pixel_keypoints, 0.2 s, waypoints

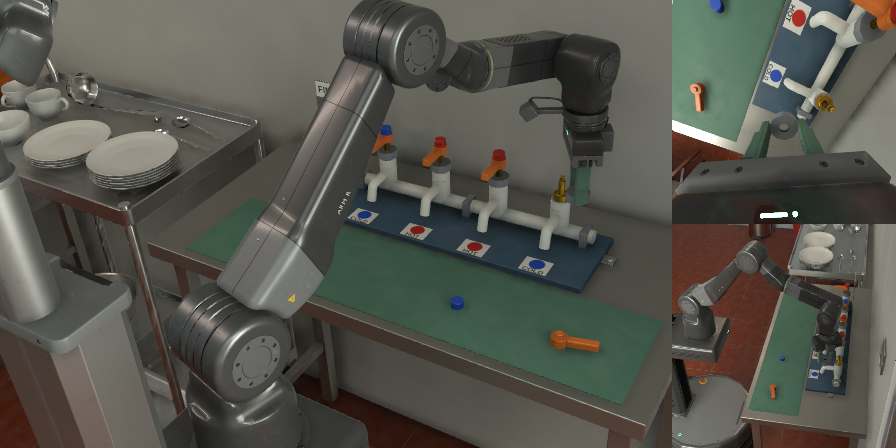R 403 -58 1369, 9 83 55, 9 -55 83, 39. Base. Camera 894, -9 -83 -55

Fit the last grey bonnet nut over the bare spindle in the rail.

R736320522737426525724406519 B500500500
